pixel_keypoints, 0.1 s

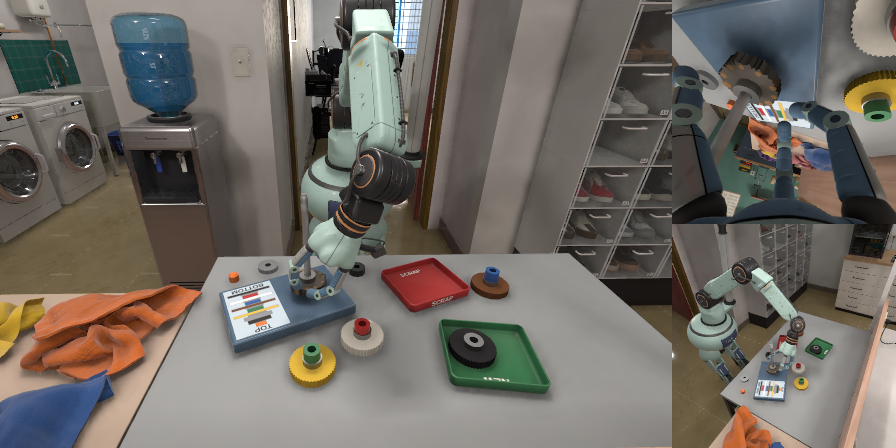R -53 112 639, -49 72 49, -21 45 -87, 70, tips 0 -98 139, 13 8 147, -14 8 147. Base. Camera 480, 0 -89 -46

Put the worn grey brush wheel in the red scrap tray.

R497527524473573518459614528t500500500i500500500m500500500 B500500500
